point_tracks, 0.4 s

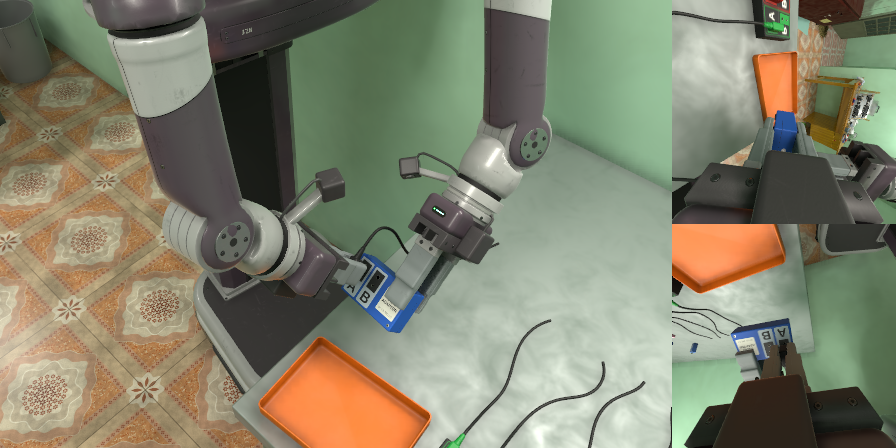R 14 53 703, 57 22 79, -63 -51 59, 10. L 85 87 701, -52 84 15, -57 -22 -79, 29. Camera 1519, 0 -65 -76
0: (282.5, 248.9, 0.608)
1: (355.2, 274.5, 0.694)
2: (338.9, 260.4, 0.712)
10: (462.1, 211.4, 0.683)
11: (395.9, 293.6, 0.681)
12: (415.7, 298.7, 0.720)

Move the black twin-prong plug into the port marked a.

0: (285.5, 249.4, 0.615)
1: (355.1, 272.9, 0.703)
2: (344.6, 263.7, 0.715)
10: (462.3, 211.1, 0.683)
11: (398.1, 293.8, 0.685)
12: (414.0, 298.0, 0.716)
